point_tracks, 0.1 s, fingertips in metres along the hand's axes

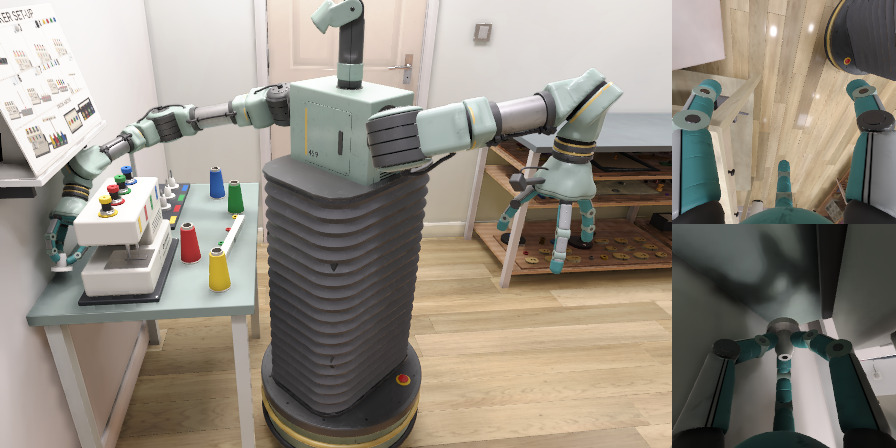R -665 82 1156, -5 96 -28, 72 -16 -67, 17, tips 0 -16 146, 15 8 146, -14 8 145. L 364 28 816, -3 89 46, -73 -34 59, 142, tips 0 82 147, 71 -41 147, -71 -41 147. Base. Camera 698, 3 -89 -46
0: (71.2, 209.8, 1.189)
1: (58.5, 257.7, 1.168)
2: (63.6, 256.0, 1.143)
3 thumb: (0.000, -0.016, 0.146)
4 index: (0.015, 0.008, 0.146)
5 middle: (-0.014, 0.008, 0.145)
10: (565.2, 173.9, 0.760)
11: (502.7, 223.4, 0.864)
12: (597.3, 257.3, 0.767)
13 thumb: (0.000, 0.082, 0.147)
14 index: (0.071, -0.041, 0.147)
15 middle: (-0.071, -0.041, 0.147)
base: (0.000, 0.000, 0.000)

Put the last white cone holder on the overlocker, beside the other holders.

0: (77.3, 206.0, 1.215)
1: (61.8, 251.4, 1.180)
2: (65.4, 250.2, 1.166)
3 thumb: (0.000, -0.008, 0.142)
4 index: (0.003, 0.001, 0.139)
5 middle: (-0.004, 0.002, 0.140)
10: (565.2, 174.0, 0.760)
11: (502.8, 223.5, 0.864)
12: (597.4, 257.4, 0.767)
